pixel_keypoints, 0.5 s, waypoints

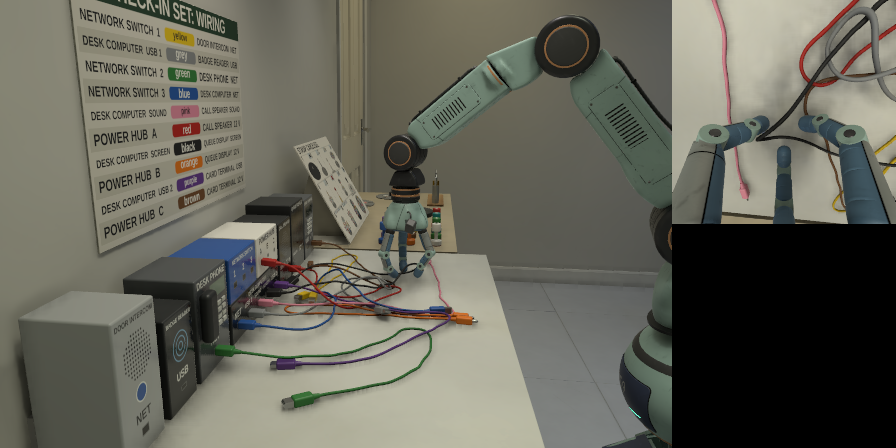R 148 97 1162, 2 98 22, -86 -9 50, 39, tips 0 -28 147, 24 14 146, -23 14 147. Base. Camera 381, -1 -98 -22

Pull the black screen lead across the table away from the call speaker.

R554445495563530497543526493t500507500i496498500m505497500 B500500500
